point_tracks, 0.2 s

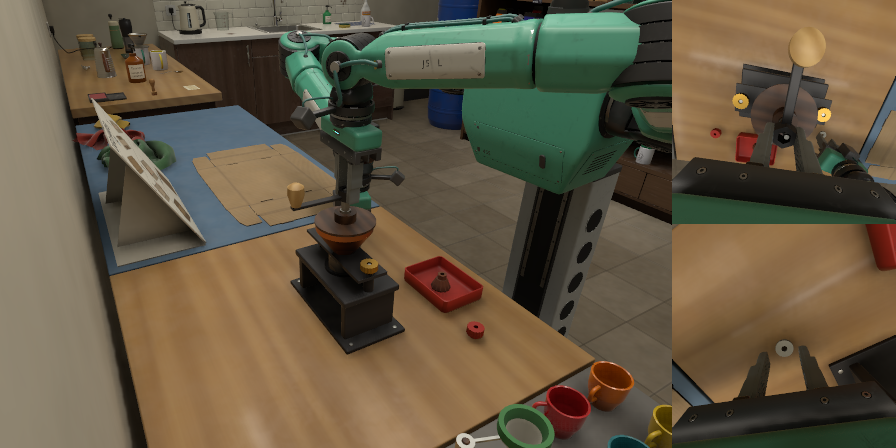R 40 29 1047, 0 88 48, 19 47 -86, 38. L 19 -53 775, -3 86 51, -49 -46 74, 25. Base. Camera 568, 1 -88 -48
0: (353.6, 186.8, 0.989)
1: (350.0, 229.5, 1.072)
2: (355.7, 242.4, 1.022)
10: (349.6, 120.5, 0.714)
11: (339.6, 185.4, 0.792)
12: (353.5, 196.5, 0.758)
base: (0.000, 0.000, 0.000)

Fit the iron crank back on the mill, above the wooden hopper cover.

0: (353.8, 186.9, 0.989)
1: (350.2, 229.6, 1.072)
2: (355.8, 242.4, 1.022)
10: (350.0, 123.0, 0.712)
11: (343.1, 190.3, 0.782)
12: (349.2, 195.5, 0.767)
